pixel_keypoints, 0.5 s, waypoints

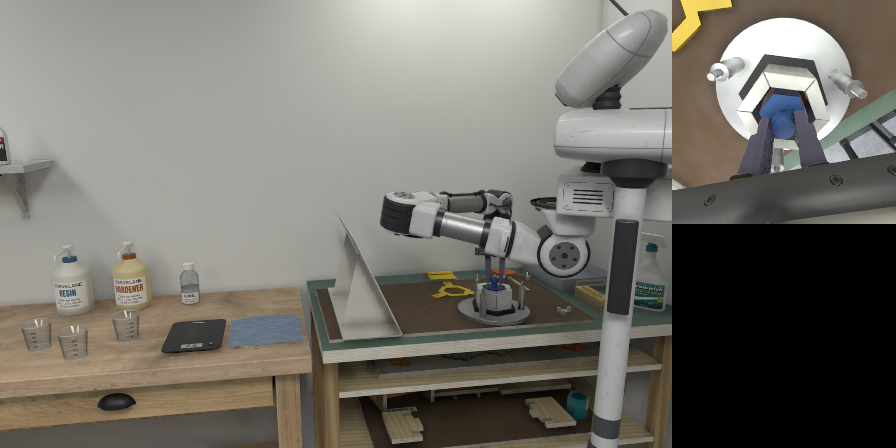R 455 157 1509, 2 98 20, 95 4 -31, 23. Base. Camera 1416, -3 -98 -21

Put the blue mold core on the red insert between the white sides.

R658521500646579501666582499 B500500500
